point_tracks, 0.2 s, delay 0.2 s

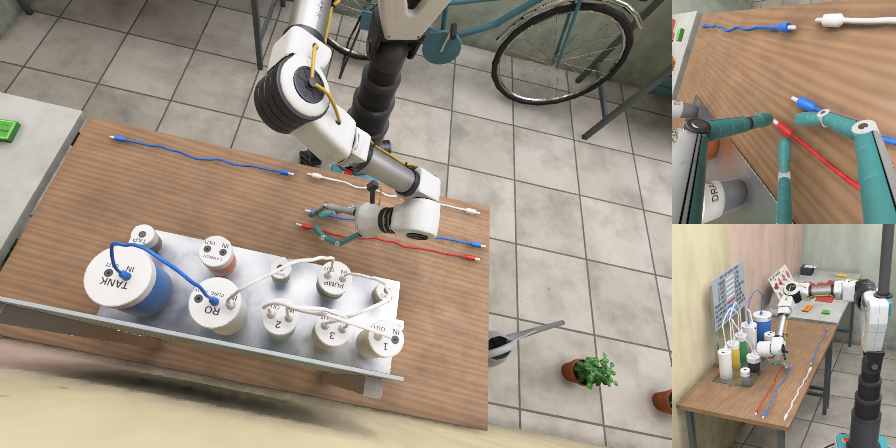R -49 -12 942, -79 -2 62, 52 52 68, 30, tips 0 -22 200, 18 11 200, -18 11 200. Base. Camera 909, 13 -38 -92
0: (353.5, 219.0, 0.867)
1: (311.1, 213.5, 0.925)
2: (321.6, 223.4, 0.959)
3: (0.000, -0.022, 0.200)
4: (0.018, 0.011, 0.200)
5: (-0.018, 0.011, 0.200)
base: (0.000, 0.000, 0.000)

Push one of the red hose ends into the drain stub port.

0: (353.1, 219.2, 0.869)
1: (310.8, 214.0, 0.927)
2: (321.2, 223.7, 0.960)
4: (0.018, 0.010, 0.199)
5: (-0.019, 0.011, 0.200)
